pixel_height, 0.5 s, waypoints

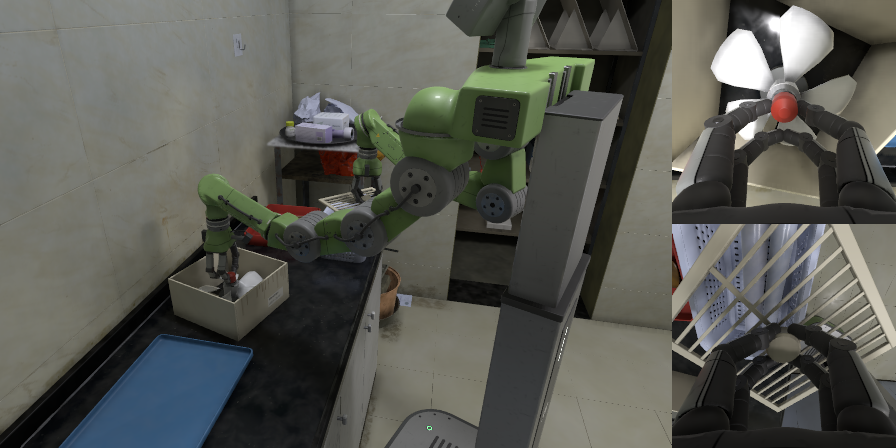R 102 592 1414, 0 100 0, 99 0 -10, 6, tips 20 -10 145, 18 12 145, -18 8 145, -18 -10 145. L -310 688 1100, 0 100 -1, -20 -1 -98, 22, tips 19 19 146, 18 -19 146, -18 -5 141, -18 5 141. Base. Camera 788, 0 43 90, 100 0 0

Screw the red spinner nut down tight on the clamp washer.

R366199196500500500494t495524486i505459469m505464472r506536476 L229272100501628499485t500487496i500516495m500502500r500498500 B500500500
